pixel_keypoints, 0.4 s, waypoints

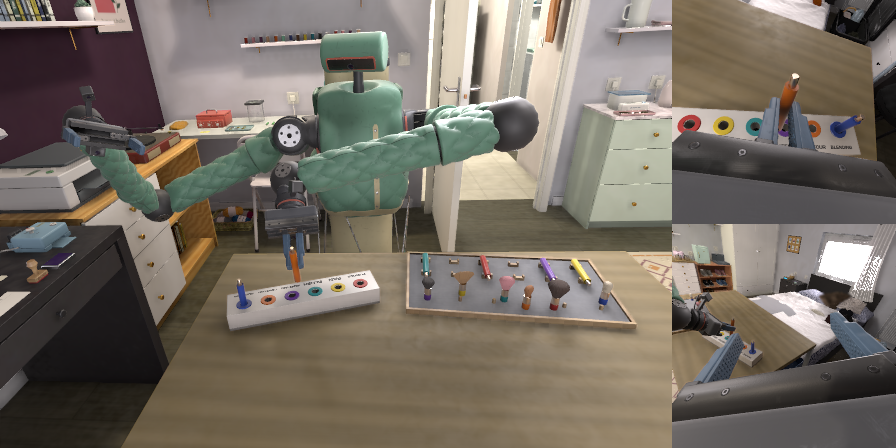R -469 -164 821, 67 37 -65, -70 0 -72, 110. L -85 79 812, 11 86 -49, -99 11 -3, 12. Base. Camera 555, -5 -89 -46

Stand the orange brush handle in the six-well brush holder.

R259362500307388500238374500 L430502515425568491435566492 B500500500
